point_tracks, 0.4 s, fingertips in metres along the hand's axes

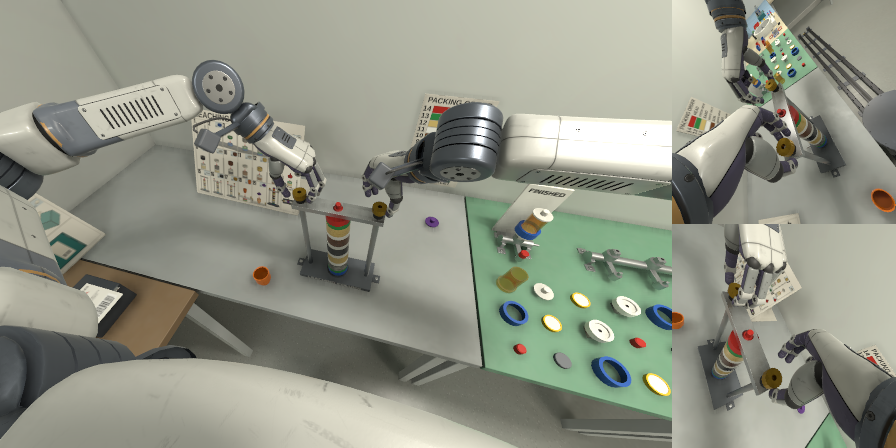R 90 -49 491, -2 59 81, -43 -73 53, 48, tips 13 14 124, 24 77 125, 7 77 126, -10 40 66, -21 39 60. L -79 -64 504, 0 63 78, -99 -11 9, 36, tips 15 -22 124, 24 -72 125, 6 -73 125, -10 -40 66, -22 -39 60. Base. Head 15 51. Camera 655, 0 -63 -78
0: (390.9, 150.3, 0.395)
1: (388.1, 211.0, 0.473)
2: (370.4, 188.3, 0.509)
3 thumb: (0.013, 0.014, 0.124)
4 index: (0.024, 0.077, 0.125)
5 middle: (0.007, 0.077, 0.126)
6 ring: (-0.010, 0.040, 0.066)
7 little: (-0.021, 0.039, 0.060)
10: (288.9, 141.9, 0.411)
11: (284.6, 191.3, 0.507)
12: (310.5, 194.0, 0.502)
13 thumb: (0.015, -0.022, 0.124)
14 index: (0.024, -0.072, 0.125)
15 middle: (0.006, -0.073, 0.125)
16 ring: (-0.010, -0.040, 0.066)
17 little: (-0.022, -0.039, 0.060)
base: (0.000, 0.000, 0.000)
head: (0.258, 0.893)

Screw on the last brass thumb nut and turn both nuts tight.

0: (384.6, 150.4, 0.394)
1: (380.8, 208.5, 0.477)
2: (367.2, 190.6, 0.505)
3 thumb: (0.019, 0.024, 0.125)
6 ring: (-0.010, 0.040, 0.065)
10: (288.2, 141.0, 0.410)
11: (286.9, 191.0, 0.506)
12: (307.2, 193.1, 0.502)
13 thumb: (0.015, -0.027, 0.124)
14 index: (0.024, -0.070, 0.125)
15 middle: (0.006, -0.070, 0.124)
17 little: (-0.021, -0.039, 0.060)
